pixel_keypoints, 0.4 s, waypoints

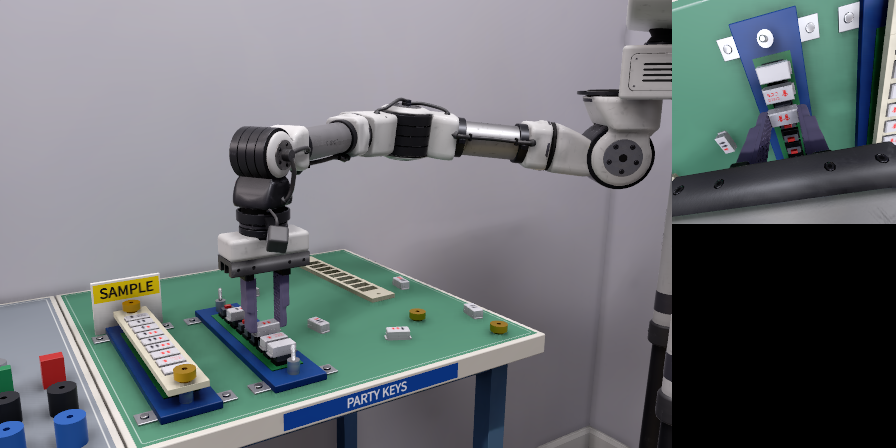R -94 128 846, 0 97 23, -86 12 -50, 32. Base. Camera 1186, -1 -98 -22

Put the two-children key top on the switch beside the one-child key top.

R427522503445646500415656505 B500500500
